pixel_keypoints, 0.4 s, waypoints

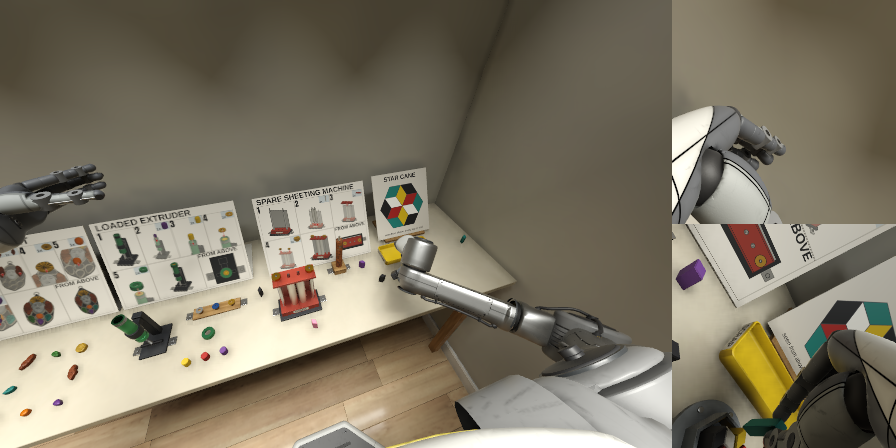R 267 127 803, 47 54 69, -31 -64 71, 2, tips 16 37 134, 17 61 135, 7 48 68, -11 46 60. L -440 -75 401, 72 -46 52, 69 39 -61, 104, tips 9 10 133, 25 -112 135, 7 -113 135, -11 -113 131. Base. Camera 730, 0 -74 -67

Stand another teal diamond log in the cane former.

R563529510572555513571552504t501511497i502490496m500500500r500499501 B500500500
